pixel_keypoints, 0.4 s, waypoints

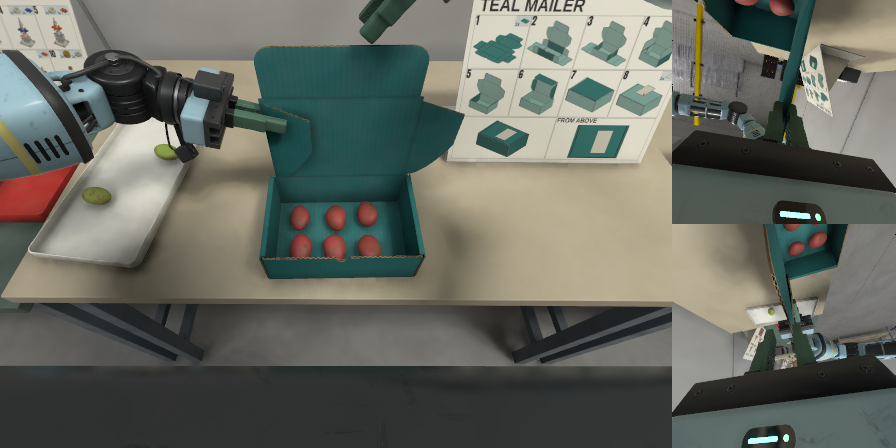R 42 -235 371, -64 41 65, -1 84 -54, 24. L -85 -152 473, 97 15 22, 0 -84 55, 7. Base. Camera 1298, 0 -54 -84

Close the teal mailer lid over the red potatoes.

R706109582598204530600216566 L357319499443340497441353504 B500500500
